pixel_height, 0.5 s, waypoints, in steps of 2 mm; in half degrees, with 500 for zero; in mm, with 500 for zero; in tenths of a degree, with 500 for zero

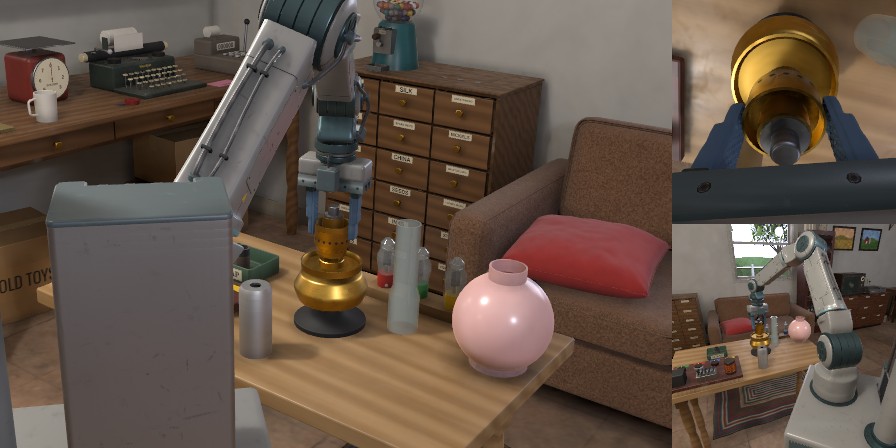R 10 509 1318, -1 100 0, 95 1 -33, 59. Base. Camera 1460, 1 36 93, 100 -3 0

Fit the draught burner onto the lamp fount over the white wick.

R332234469500500500490 B500500500
